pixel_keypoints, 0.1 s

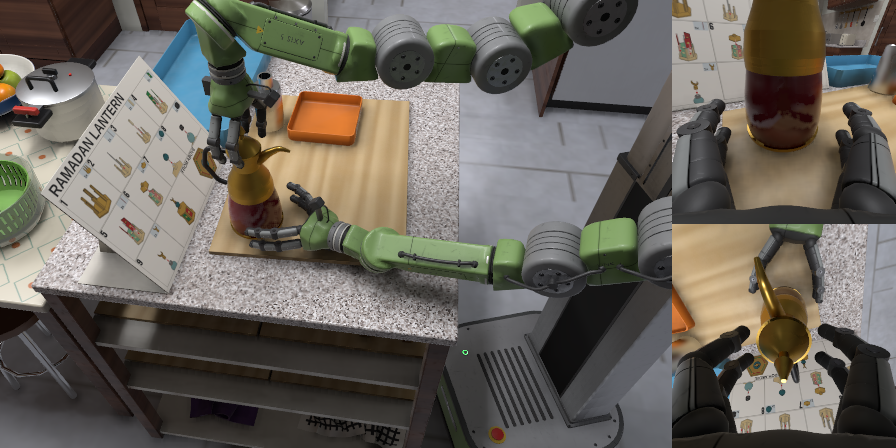R -177 -151 1006, 2 66 75, -35 71 -61, 75, tips 18 -46 146, 18 46 146, -18 46 146, -18 -46 146. L -129 -19 1119, -85 -28 44, 50 -65 56, 126, tips 18 74 147, 18 -74 147, -18 -74 147, -18 74 147. Base. Camera 879, -2 -66 -75

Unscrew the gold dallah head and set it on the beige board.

R398315517420368517396418515t500500500i500500499m500500499r500500500 L474502510446447509407512510i500500500m500500500 B500500500
